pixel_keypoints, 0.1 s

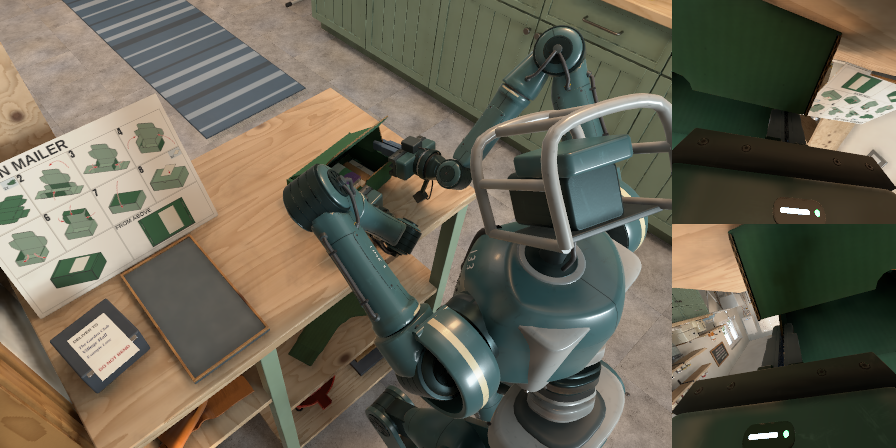R 104 -187 1199, -70 -40 59, -70 53 -48, 3. L -25 -69 1122, -76 -45 46, -64 63 -44, 2. Base. Camera 1761, -2 -63 -77

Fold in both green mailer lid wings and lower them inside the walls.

R583405501548376504539386499 L531487500485456501489449498 B500500500
